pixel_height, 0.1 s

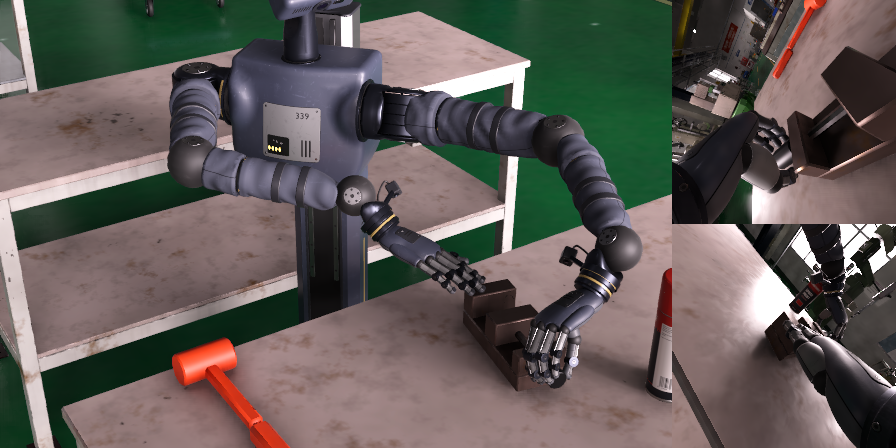R 154 1027 1600, 20 97 -17, 84 -26 -48, 30, tips 56 104 74, 27 145 95, 5 153 102, -17 145 97, -40 123 85. L 324 1012 1345, -4 93 -38, 90 20 39, 40, tips 14 -20 124, 21 -74 126, 4 -76 126, -13 -72 122, -28 -74 110. Camera 1064, -1 48 88, 100 2 0

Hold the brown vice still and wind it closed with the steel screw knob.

R429294035501501501497t500500500i500500500m497495505r500500499l500500500 L551372051503500493502t501503500i500500500m501501500r500497500l500497500
